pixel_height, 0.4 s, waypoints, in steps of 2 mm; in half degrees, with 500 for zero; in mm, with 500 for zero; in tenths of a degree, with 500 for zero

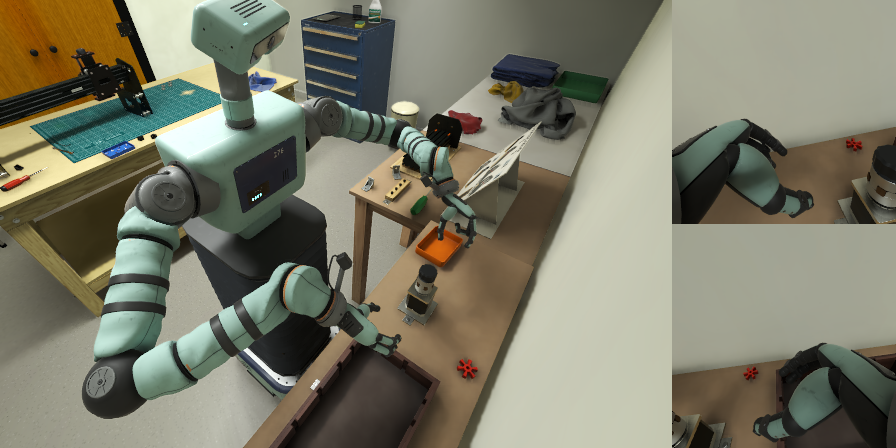R 87 559 300, 60 65 46, 47 18 -86, 53, tips 13 6 105, 18 72 105, 3 72 105. L 285 569 527, -23 80 -56, -90 4 44, 33, tips 13 -8 104, 13 -70 105, 5 -37 62. Base. Camera 1577, -1 69 72, 100 1 0

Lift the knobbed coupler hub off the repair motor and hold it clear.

R414262532468481511501t500500500i500500500m500500500 L455265480506514502499t500500500i500500500m500500500 B500500500
